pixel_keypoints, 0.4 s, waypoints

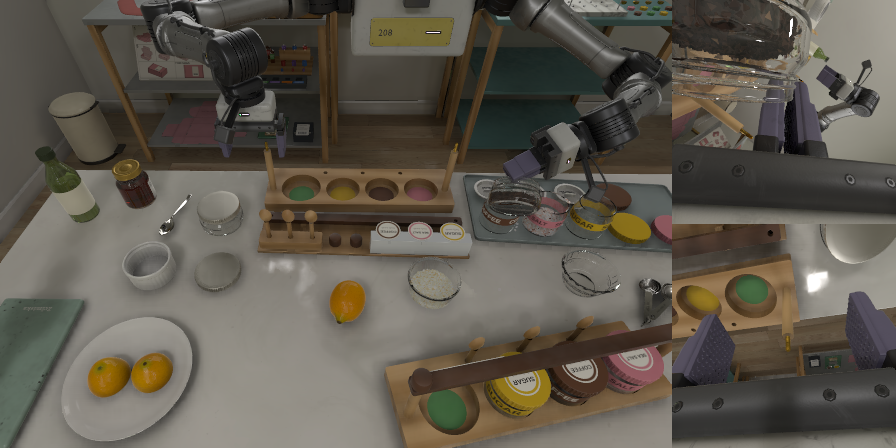R -156 -148 751, 1 68 74, -100 0 1, 94. L 331 -98 730, -87 44 21, -37 -32 -87, 5. Base. Camera 646, -1 -68 -74

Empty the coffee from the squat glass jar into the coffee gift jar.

R407297499 L738372516676414512675422504 B500501500
